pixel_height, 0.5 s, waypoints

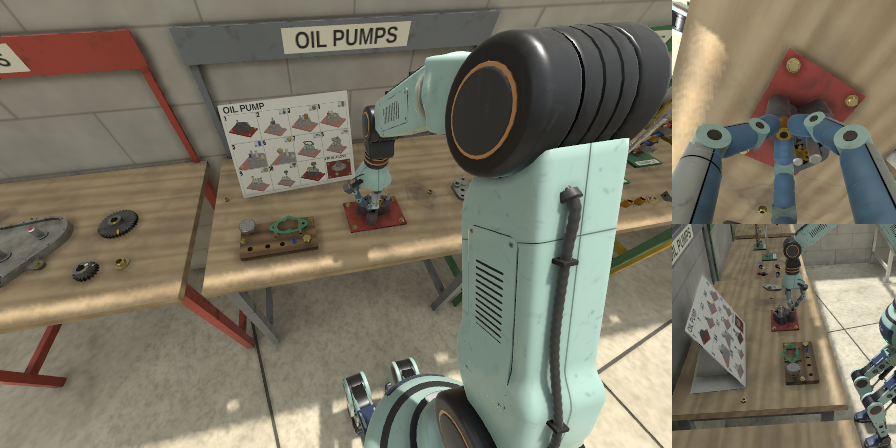R 96 526 481, -1 100 0, -19 0 98, 9, tips 0 -12 146, 11 6 146, -11 6 146. Base. Camera 633, 0 79 61, 100 0 0

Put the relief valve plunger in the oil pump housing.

R373203098500500499491t500508496i490493494m509494495
